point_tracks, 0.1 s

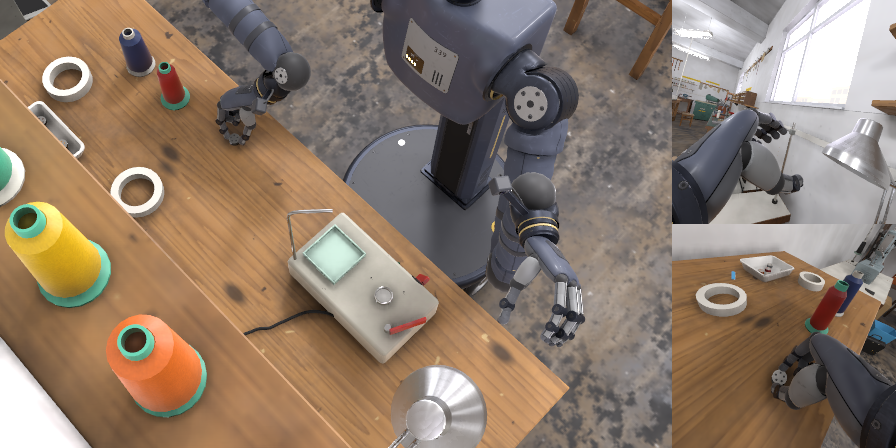R -214 -185 1676, -14 69 71, -92 -36 17, 10, tips 15 29 124, 16 63 126, 6 44 70, -10 40 61, -21 39 56. L 277 146 1156, -44 89 -9, -60 -22 77, 66, tips 15 -6 124, 21 -87 125, 4 -88 125, -12 -88 121, -27 -84 110. Camera 1475, -1 -40 -92
0: (236.3, 88.6, 1.591)
1: (239.6, 137.4, 1.673)
2: (227.0, 132.6, 1.678)
3: (0.015, 0.029, 0.124)
4: (0.016, 0.063, 0.126)
5: (0.006, 0.044, 0.070)
6: (-0.010, 0.040, 0.061)
7: (-0.021, 0.039, 0.056)
10: (560.6, 249.3, 1.166)
11: (503.3, 314.3, 1.189)
12: (550.1, 333.3, 1.122)
13: (0.015, -0.006, 0.124)
14: (0.021, -0.087, 0.125)
15: (0.004, -0.088, 0.125)
16: (-0.012, -0.088, 0.121)
17: (-0.027, -0.084, 0.110)

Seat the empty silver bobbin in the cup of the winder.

0: (235.2, 85.7, 1.563)
1: (236.6, 134.7, 1.646)
2: (227.9, 131.5, 1.650)
3: (0.016, 0.035, 0.123)
4: (0.016, 0.057, 0.124)
5: (0.006, 0.044, 0.068)
6: (-0.010, 0.040, 0.060)
7: (-0.021, 0.040, 0.055)
10: (561.4, 259.8, 1.172)
11: (505.1, 322.1, 1.204)
12: (541.1, 341.7, 1.139)
13: (0.015, -0.011, 0.124)
14: (0.021, -0.082, 0.125)
15: (0.004, -0.083, 0.125)
16: (-0.012, -0.083, 0.122)
17: (-0.027, -0.081, 0.110)
